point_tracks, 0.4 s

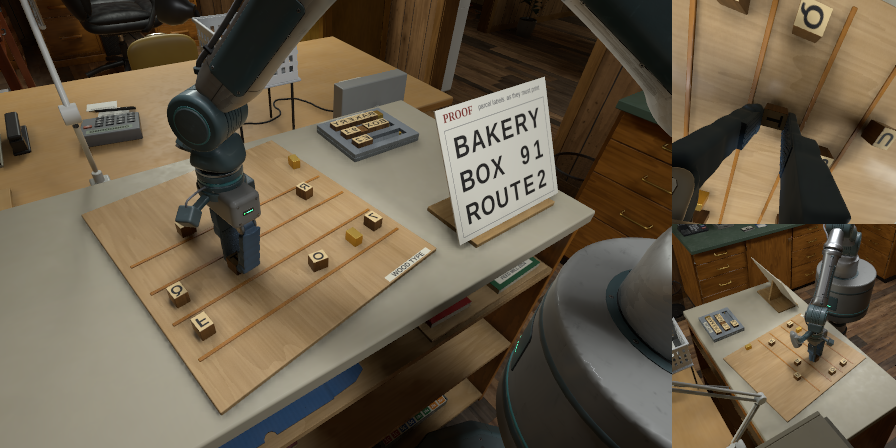R -167 48 672, -3 75 66, -71 -48 52, 27. Base. Camera 514, 3 -75 -66
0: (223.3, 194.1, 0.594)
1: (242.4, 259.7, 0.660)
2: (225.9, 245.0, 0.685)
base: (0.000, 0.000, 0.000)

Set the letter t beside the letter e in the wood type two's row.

0: (221.5, 187.2, 0.586)
1: (239.2, 252.6, 0.655)
2: (226.3, 241.2, 0.674)
